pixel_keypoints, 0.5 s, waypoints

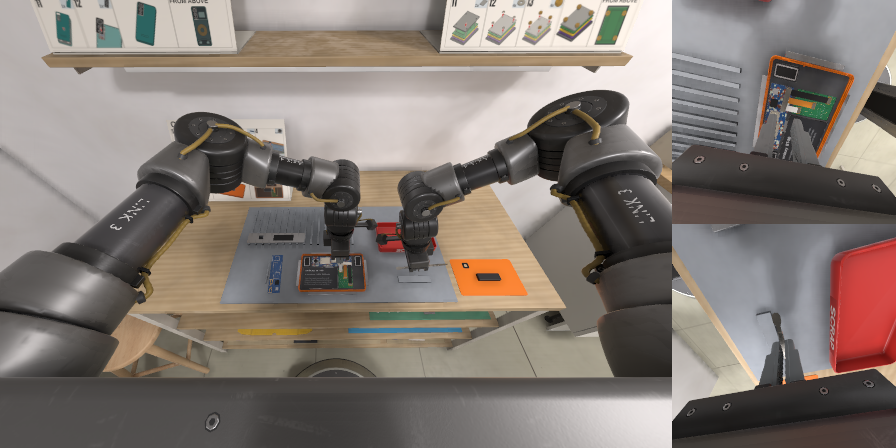R 229 124 670, 21 60 77, -1 -79 62, 5. L 11 96 682, 0 61 79, 0 79 -61, 21. Base. Head 0 52. Camera 665, 0 -61 -79

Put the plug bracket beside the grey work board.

R577528500575564504574557496 L507525562511564553510547551
